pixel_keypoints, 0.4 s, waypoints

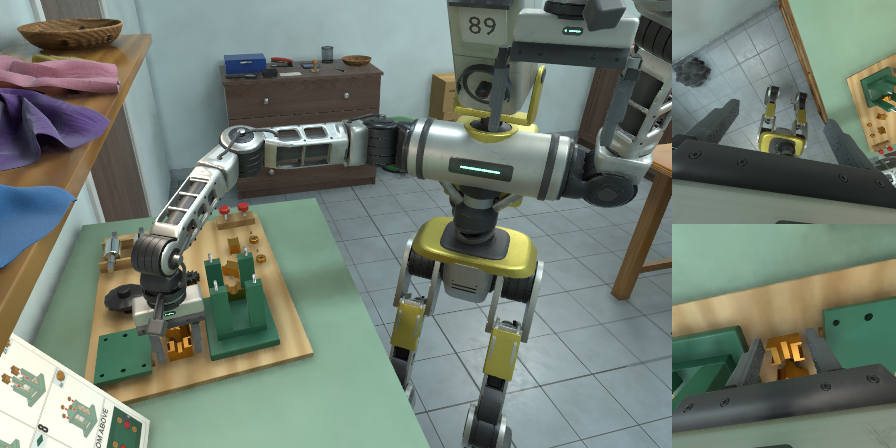R -285 228 849, 0 86 52, -93 19 -31, 55. L 247 -113 541, 0 86 51, -91 -21 35, 110. Base. Camera 1486, 0 -86 -51

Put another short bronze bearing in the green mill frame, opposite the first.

R332609500354681492333689507 B500500500
